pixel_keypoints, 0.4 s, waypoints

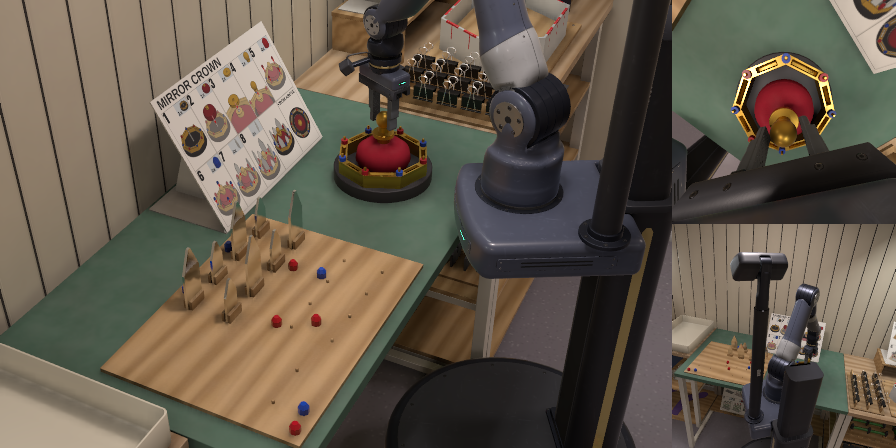R 100 -221 1972, 1 81 58, -61 -46 65, 45. Base. Camera 1119, -1 -81 -59

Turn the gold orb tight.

R548267500562343510531343490 B501500500
